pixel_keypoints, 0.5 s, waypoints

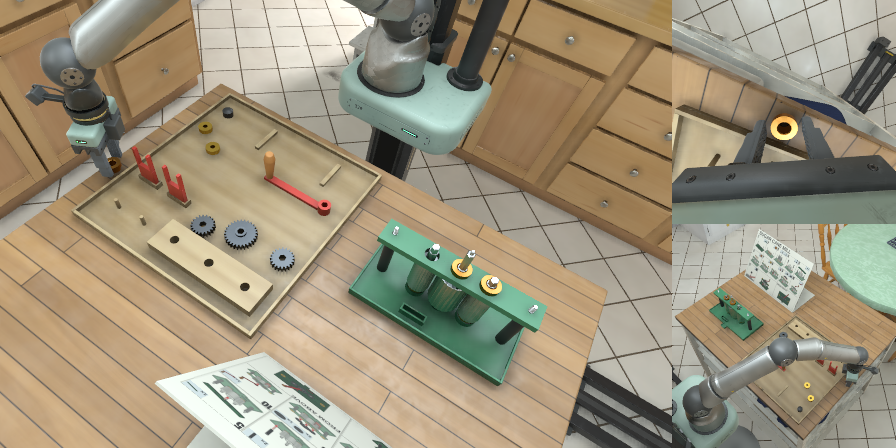R -448 -125 891, -11 58 81, 4 -81 59, 43. Base. Camera 718, 10 -58 -81

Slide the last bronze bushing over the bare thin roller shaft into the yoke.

R256335500274410514277399486 B500500500
